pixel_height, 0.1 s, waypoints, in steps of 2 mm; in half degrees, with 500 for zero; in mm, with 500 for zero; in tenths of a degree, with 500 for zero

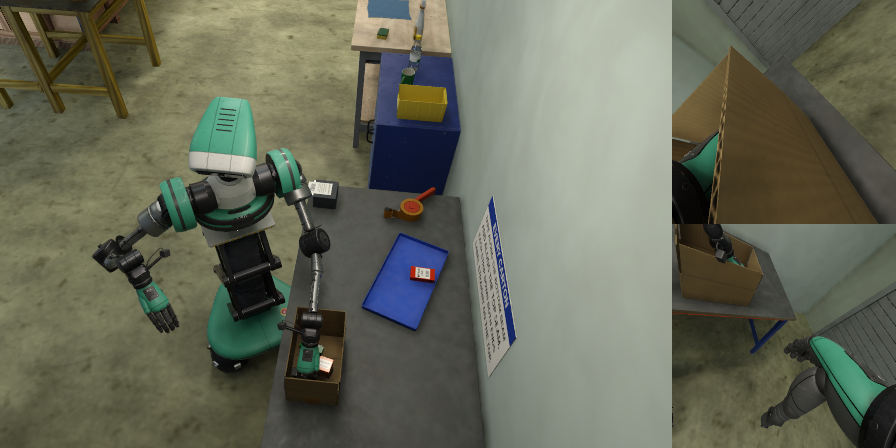R -515 1378 776, 0 100 0, 65 0 -76, 96, tips 15 -10 123, 21 104 124, 4 104 126, -12 105 122, -28 103 103. L -64 1611 676, 1 100 0, 12 0 99, 30, tips 14 -24 125, 23 -69 125, 6 -69 125, -10 -43 56, -22 -42 51. Base. Camera 2457, 2 76 65, 100 -3 0

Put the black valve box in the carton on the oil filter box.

R165312539500500500499t500500500i500501500m500500499r500500500l500500500 L303372423500499500504t500503500i500496500m500497500r500500500l500500500 B500500500
